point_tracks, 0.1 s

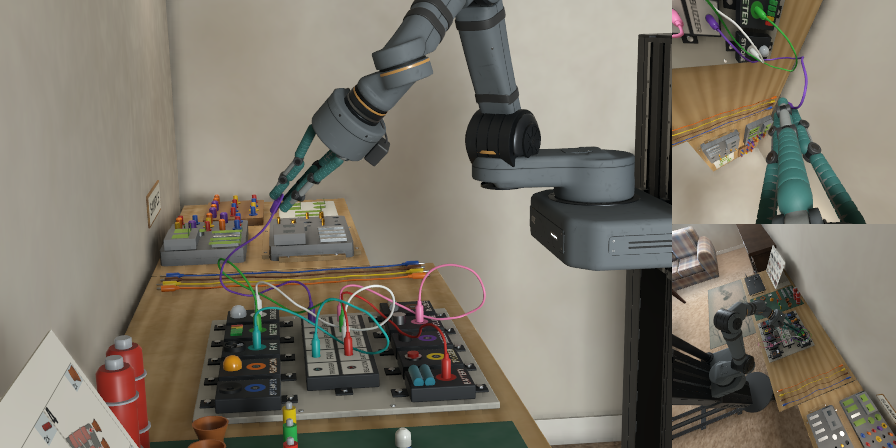R -82 -42 1561, -60 64 47, -52 13 -84, 15. Camera 515, -3 -98 -21
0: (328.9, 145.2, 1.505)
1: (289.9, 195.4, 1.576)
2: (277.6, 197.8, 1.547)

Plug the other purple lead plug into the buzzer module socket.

0: (347.7, 141.1, 1.488)
1: (307.0, 196.2, 1.549)
2: (299.0, 196.0, 1.533)
